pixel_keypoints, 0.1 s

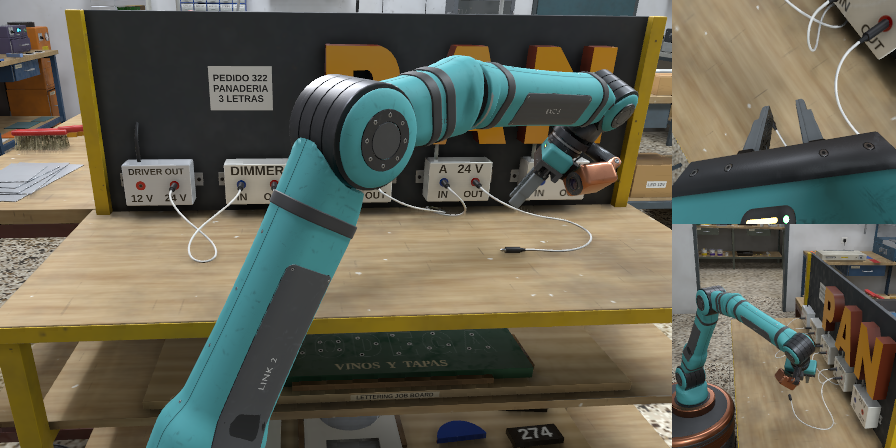R 346 -51 1067, -52 72 47, 31 -35 88, 32. Camera 440, 1 -93 -37

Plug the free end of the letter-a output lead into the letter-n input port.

R733408492694494474685479477
